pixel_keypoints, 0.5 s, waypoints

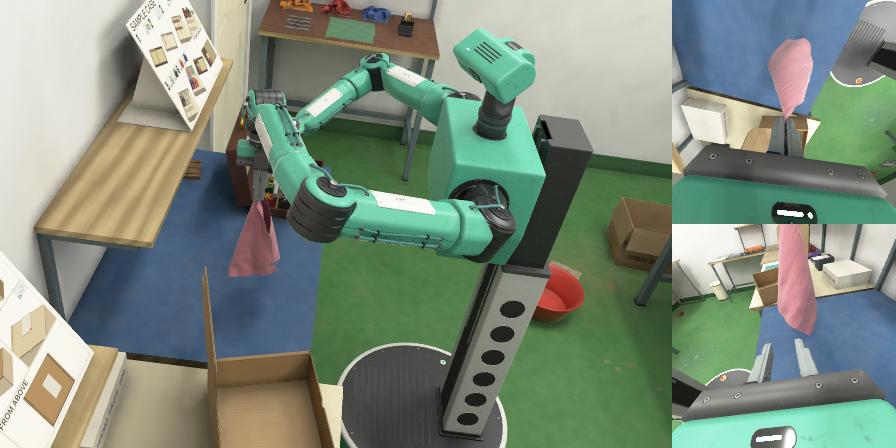R -144 -85 1785, -8 86 -51, -99 -12 -6, 33. L -178 -69 1500, -12 91 40, 99 8 12, 2. Base. Camera 2007, 13 -78 -61

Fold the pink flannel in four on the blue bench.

R452400500 L431369493431445491419443492 B500500500
